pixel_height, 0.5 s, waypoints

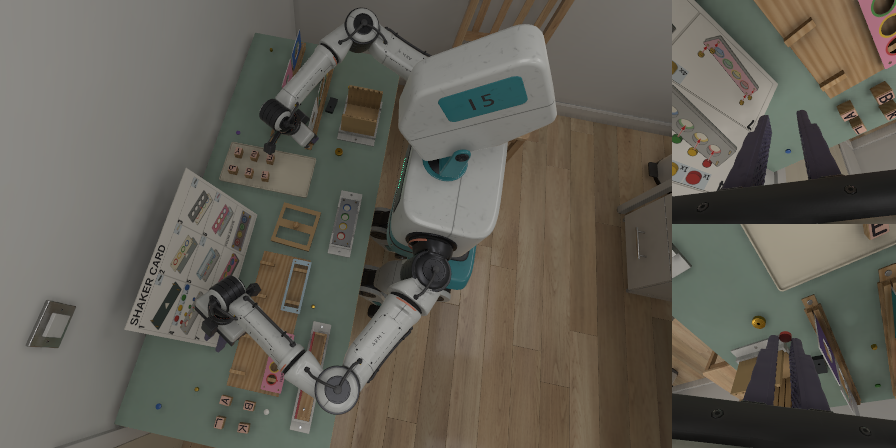R -41 1053 660, 32 89 33, -70 -1 72, 14. L -282 1073 51, -30 89 -34, 75 0 -67, 32. Base. Camera 1191, 3 94 33, 100 -3 0

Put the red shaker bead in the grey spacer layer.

R327180127499561500498 L166385123487517513500 B500500500
